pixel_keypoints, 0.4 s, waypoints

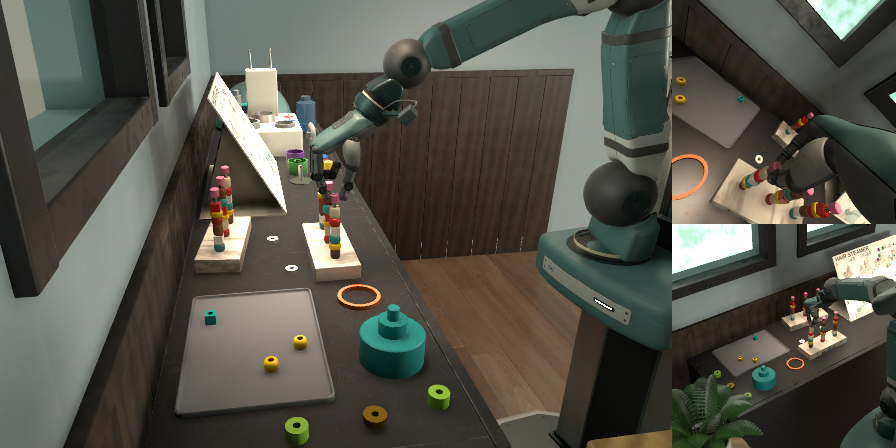R -2 -53 905, 0 92 39, -100 1 -3, 3, tips 15 33 125, 16 60 126, 6 44 74. Base. Camera 454, 0 -92 -39

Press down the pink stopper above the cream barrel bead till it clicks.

R498346500502451500492452500t501512495i502490496m500500497 B500500500
